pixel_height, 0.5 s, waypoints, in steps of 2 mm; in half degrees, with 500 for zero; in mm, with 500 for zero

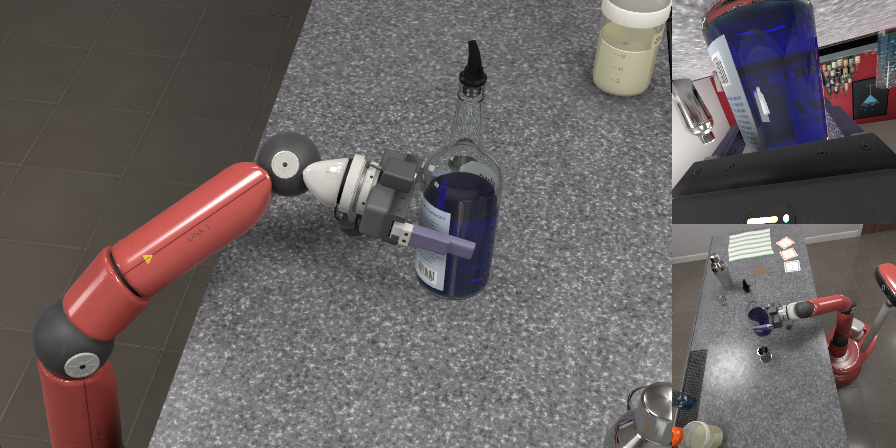R 154 876 968, 95 18 -24, 24 0 97, 91. Camera 2028, 0 67 74, 100 0 0

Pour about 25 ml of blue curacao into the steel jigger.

R469202589500500500490
